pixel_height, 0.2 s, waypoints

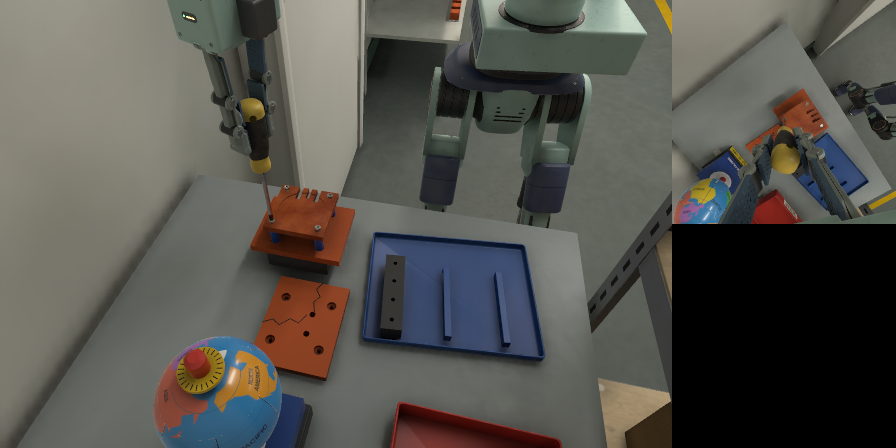R -115 326 449, -1 100 0, 56 1 83, 32. Base. Camera 589, -2 75 66, 100 3 0

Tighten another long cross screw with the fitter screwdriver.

R252129261499553499491 B500500500
